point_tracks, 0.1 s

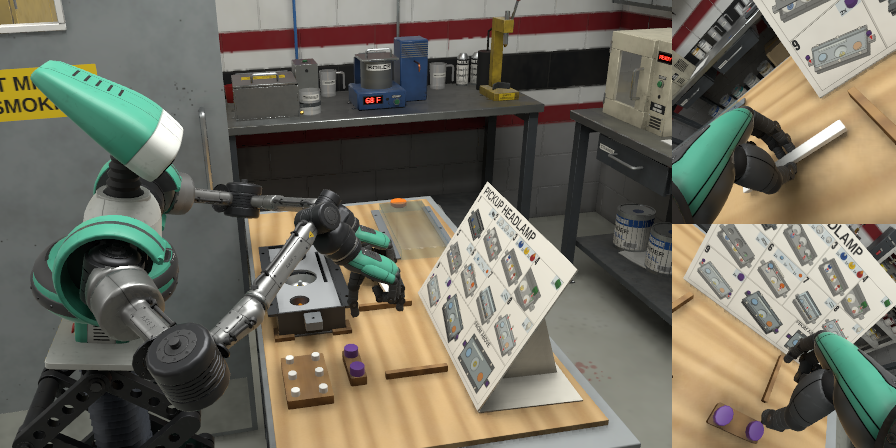R 77 154 1215, 4 91 41, 99 -11 13, 46, tips 15 5 125, 15 89 126, 6 44 75, -10 40 66, -21 39 60. L 104 122 1571, 13 90 42, -97 20 -14, 9, tips 15 -34 124, 24 -58 125, 6 -58 125, -10 -41 63, -21 -39 57. Base. Camera 773, -3 -92 -40
0: (375.5, 248.1, 1.167)
1: (359.1, 308.6, 1.211)
2: (394.1, 304.2, 1.220)
3: (0.015, 0.005, 0.125)
4: (0.015, 0.089, 0.126)
5: (0.006, 0.044, 0.075)
6: (-0.010, 0.040, 0.066)
7: (-0.021, 0.039, 0.060)
10: (373.2, 228.9, 1.521)
11: (372.5, 275.2, 1.569)
12: (384.1, 272.7, 1.573)
13: (0.015, -0.034, 0.124)
14: (0.024, -0.058, 0.125)
15: (0.006, -0.058, 0.125)
16: (-0.010, -0.041, 0.063)
17: (-0.021, -0.039, 0.057)
base: (0.000, 0.000, 0.000)

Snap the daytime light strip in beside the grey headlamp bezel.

0: (375.4, 248.1, 1.167)
1: (359.0, 308.5, 1.211)
2: (394.1, 304.1, 1.220)
6: (-0.010, 0.040, 0.067)
7: (-0.021, 0.039, 0.059)
10: (372.0, 221.3, 1.513)
11: (373.1, 267.6, 1.561)
12: (381.2, 265.9, 1.564)
13: (0.017, -0.051, 0.118)
14: (0.022, -0.049, 0.122)
15: (0.006, -0.049, 0.121)
16: (-0.010, -0.041, 0.061)
17: (-0.020, -0.040, 0.055)
